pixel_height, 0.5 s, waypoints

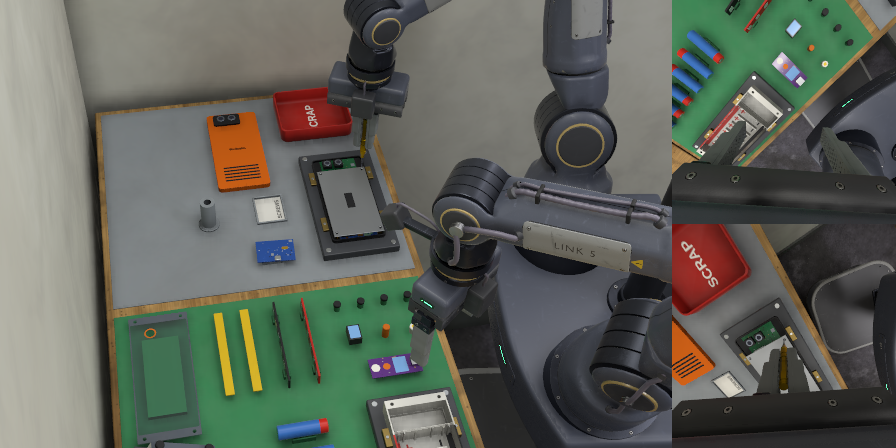R 85 976 1054, 0 100 0, 97 0 -24, 7. L 169 913 656, 0 100 0, 65 0 76, 88. Base. Camera 1069, 3 74 67, 100 -4 0

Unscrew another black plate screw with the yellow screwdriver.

R363140087500563500497 L444328156
